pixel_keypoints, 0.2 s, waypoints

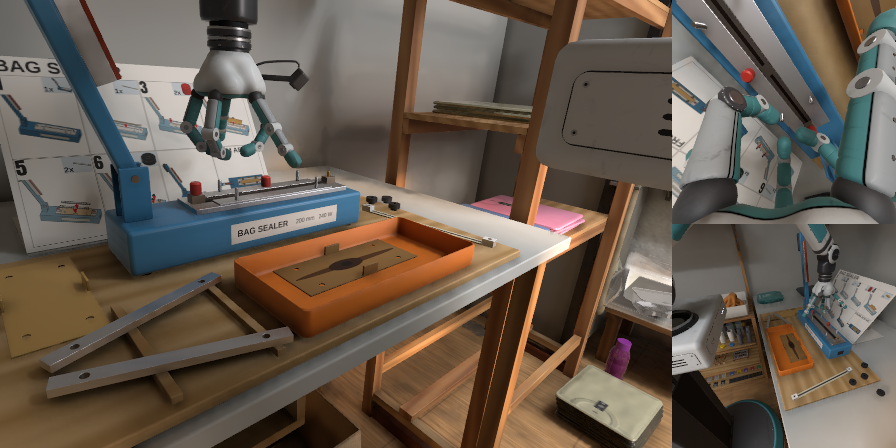R -158 -102 626, -6 94 34, -75 18 -64, 28, tips 0 -22 133, 110 -36 132, 13 18 132, -13 18 132, -113 -37 129. Base. Camera 264, 6 -94 -33

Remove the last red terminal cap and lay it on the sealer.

R355274418377406427341411419t500499500i503499497m500500500r499500500l499500500 B500500500
